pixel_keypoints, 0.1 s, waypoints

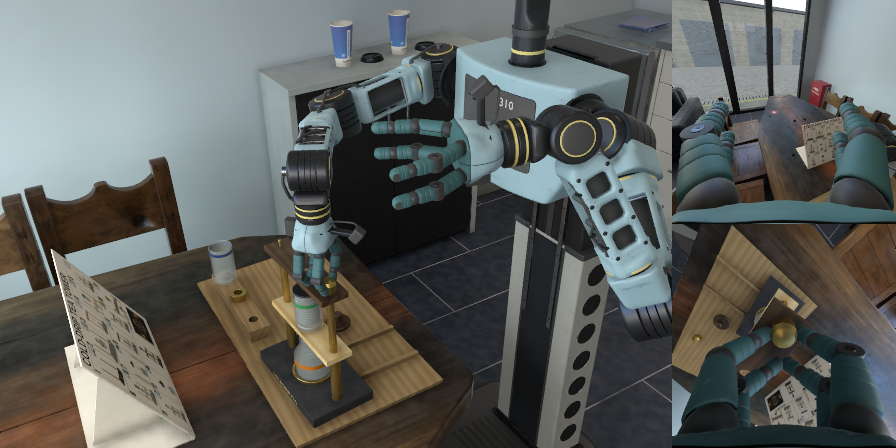R -31 102 1153, 5 86 51, -37 50 -79, 20, tips 18 -18 131, 19 18 131, -19 5 127, -19 -7 127. L 69 -76 797, -99 16 -3, -11 -53 84, 112, tips 19 66 131, 19 -66 131, -19 -66 131, -19 66 131. Base. Camera 992, -6 -86 -51

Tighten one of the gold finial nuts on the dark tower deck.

R487493509498577495483578523t500513496i500480492m500492496r500508496 L649384498546374500564445500i500500500 B500501500
